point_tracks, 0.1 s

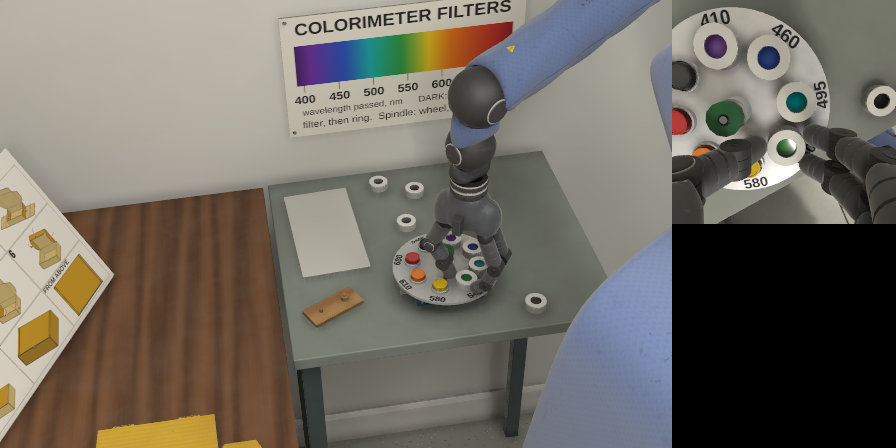R 218 83 1686, 5 77 64, 88 26 -39, 31, tips 0 -27 177, 15 27 178, -15 26 178. Camera 1226, -5 -77 -64
0: (466.5, 217.4, 1.609)
1: (450.1, 268.0, 1.696)
2: (478.5, 276.6, 1.676)
3: (0.000, -0.027, 0.177)
4: (0.015, 0.027, 0.178)
5: (-0.015, 0.026, 0.178)

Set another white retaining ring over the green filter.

0: (471.3, 209.0, 1.598)
1: (454.3, 260.1, 1.685)
2: (483.3, 269.3, 1.664)
3: (0.000, -0.028, 0.177)
